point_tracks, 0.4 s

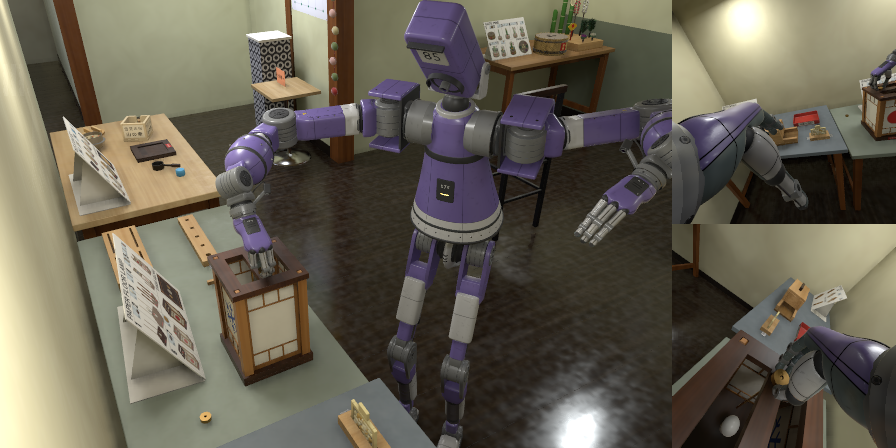R -180 111 1360, 2 86 51, 48 44 -76, 20, tips 15 28 124, 25 64 126, 7 62 125, -10 40 62. L 535 11 1158, -40 76 50, 65 -15 75, 96, tips 15 12 123, 21 -106 124, 4 -106 125, -13 -107 122. Base. Camera 1095, -2 -86 -51
0: (257.9, 226.1, 1.299)
1: (259.2, 263.9, 1.375)
2: (265.2, 271.9, 1.345)
3: (0.015, 0.028, 0.124)
4: (0.025, 0.064, 0.126)
5: (0.007, 0.062, 0.125)
6: (-0.010, 0.040, 0.062)
10: (628.0, 182.2, 1.097)
11: (597.8, 223.8, 1.201)
12: (581.1, 232.6, 1.114)
13: (0.015, 0.012, 0.123)
14: (0.021, -0.106, 0.124)
15: (0.004, -0.106, 0.125)
16: (-0.013, -0.107, 0.122)
base: (0.000, 0.000, 0.000)

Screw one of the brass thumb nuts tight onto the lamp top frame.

0: (257.8, 226.2, 1.300)
1: (261.9, 265.0, 1.372)
2: (262.1, 270.7, 1.351)
3: (0.016, 0.042, 0.121)
4: (0.023, 0.055, 0.124)
5: (0.006, 0.057, 0.123)
6: (-0.010, 0.040, 0.058)
10: (628.2, 182.0, 1.097)
11: (597.9, 223.6, 1.201)
12: (581.3, 232.4, 1.114)
